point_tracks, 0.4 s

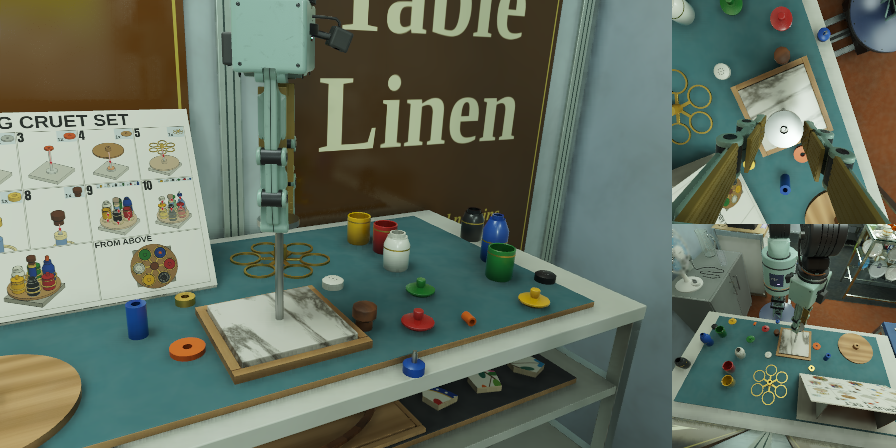R -73 -24 666, -3 95 31, -4 31 -95, 53. Camera 381, 3 -95 -32
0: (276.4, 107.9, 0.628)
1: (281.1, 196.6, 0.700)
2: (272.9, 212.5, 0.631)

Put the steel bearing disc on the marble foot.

0: (276.9, 115.7, 0.631)
1: (281.1, 203.5, 0.702)
2: (273.3, 219.3, 0.636)
